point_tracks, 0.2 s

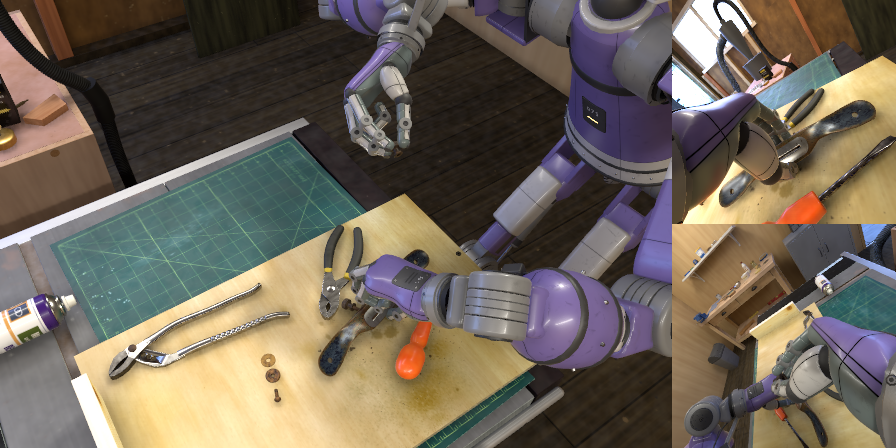R 72 -105 775, 32 91 -27, -94 33 -1, 7, tips 16 34 124, 24 54 125, 6 58 126, -10 43 56. L 64 111 852, -23 50 84, 75 64 -18, 28, tips 15 -27 124, 24 -70 125, 6 -71 124, -10 -40 64. Camera 1618, 1 -66 -75
0: (360.7, 62.1, 0.807)
1: (401.2, 137.3, 0.775)
2: (381.5, 144.1, 0.775)
3: (0.016, 0.034, 0.124)
4: (0.024, 0.054, 0.125)
5: (0.006, 0.058, 0.126)
6: (-0.010, 0.043, 0.056)
10: (408.2, 264.3, 0.752)
11: (393.3, 313.5, 0.848)
12: (367.3, 290.7, 0.856)
13: (0.015, -0.027, 0.124)
14: (0.024, -0.070, 0.125)
15: (0.006, -0.071, 0.124)
16: (-0.010, -0.040, 0.064)

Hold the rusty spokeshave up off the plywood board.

0: (360.5, 62.3, 0.807)
1: (398.6, 138.3, 0.775)
2: (383.8, 143.4, 0.775)
3: (0.015, 0.045, 0.121)
4: (0.023, 0.052, 0.125)
5: (0.006, 0.050, 0.123)
10: (407.7, 265.1, 0.752)
11: (388.7, 310.4, 0.850)
12: (371.5, 295.4, 0.856)
13: (0.018, -0.054, 0.114)
14: (0.022, -0.057, 0.122)
15: (0.005, -0.058, 0.120)
16: (-0.010, -0.040, 0.061)
